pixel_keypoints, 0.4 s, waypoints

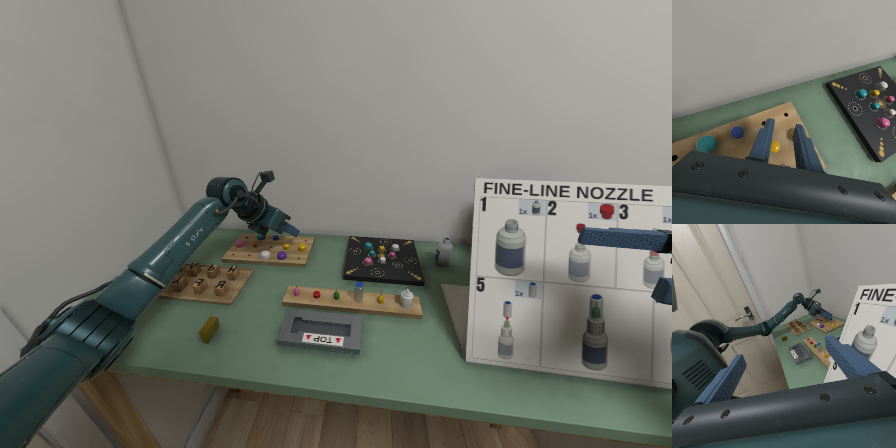R 296 35 259, -95 -8 31, 32 -33 89, 110. L -122 16 680, 46 38 80, 76 30 -58, 27. Base. Camera 1213, 0 -89 -46

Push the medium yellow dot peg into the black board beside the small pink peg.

L417493498454522504443514501 B500500500
